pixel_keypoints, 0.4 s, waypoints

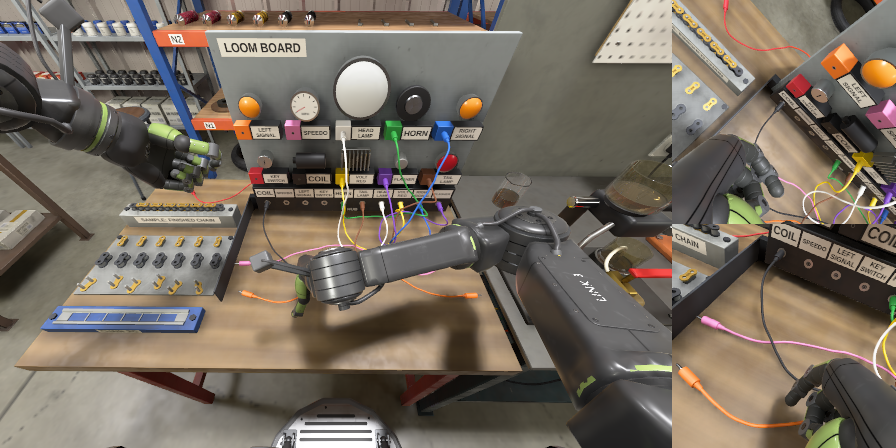R -82 150 520, -34 76 56, -3 -60 80, 45, tips 15 6 121, 15 88 122, 6 44 74, -10 40 66, -22 39 60. L -178 -98 390, 88 14 45, 46 -9 -88, 11, tips 17 -28 106, 18 -65 108, 7 -43 74, -10 -41 66, -21 -39 60. Base. Head 0 47. Camera 540, 0 -68 -73

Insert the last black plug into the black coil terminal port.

R481517603464589600466560582t500500500i500500500m500500500r500500500l500500500 L293374500388401494387412505t500500500i500499500m500500500r500500500l500500500 B500500500 E501500
